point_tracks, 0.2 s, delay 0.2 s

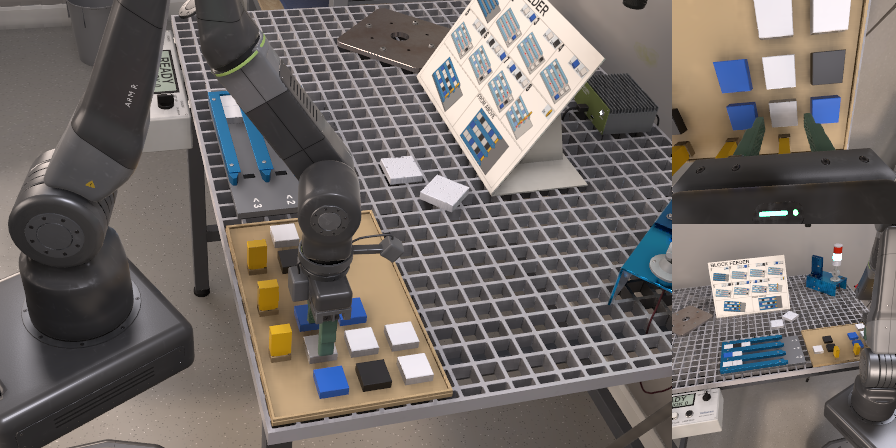R -21 147 1175, -6 77 63, 25 63 -74, 52. Camera 1771, 6 -77 -63
0: (323.9, 265.1, 1.099)
1: (313.5, 311.2, 1.201)
2: (325.7, 348.7, 1.148)

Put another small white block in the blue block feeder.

0: (324.0, 264.4, 1.100)
1: (313.6, 310.6, 1.203)
2: (325.8, 348.0, 1.150)
